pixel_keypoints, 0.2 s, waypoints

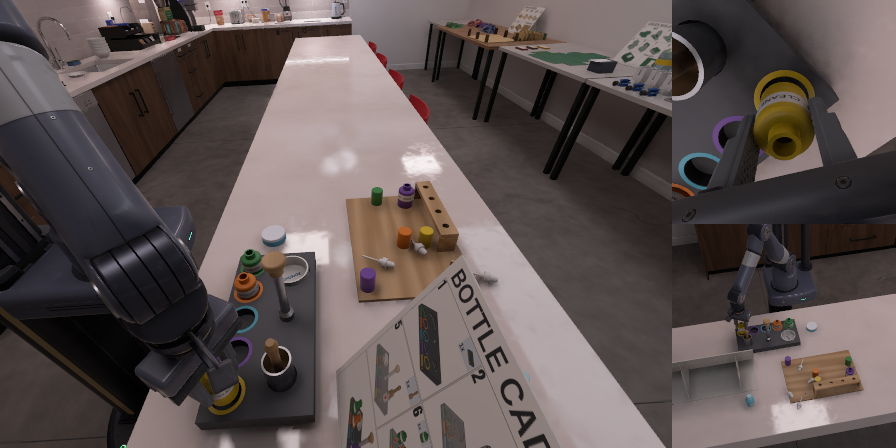R -167 219 421, 4 77 63, -42 59 -69, 41. Base. Camera 508, -4 -77 -63

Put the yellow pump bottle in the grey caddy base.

R354668515395709504370761521 B500500500
